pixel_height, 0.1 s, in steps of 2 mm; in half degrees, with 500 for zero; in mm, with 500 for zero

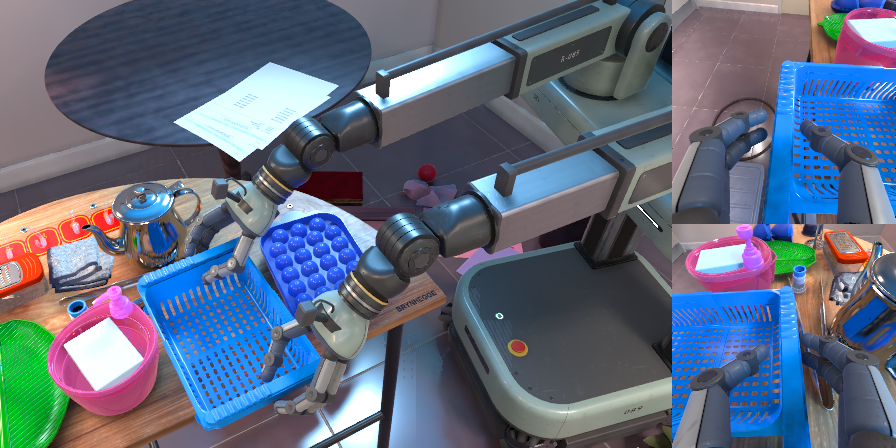R -207 669 598, -67 62 -41, -53 0 85, 35, tips 0 -26 145, 12 26 146, -12 26 146. L -77 669 389, -65 65 -40, -53 0 85, 36, tips 0 26 145, 12 -26 146, -12 -26 146. Camera 1472, -1 70 72, 100 1 0

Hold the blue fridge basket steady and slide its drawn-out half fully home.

R202266400500500500492t500505500i500496500m500496500 L277389399500500500492t500496500i500504500m500504500
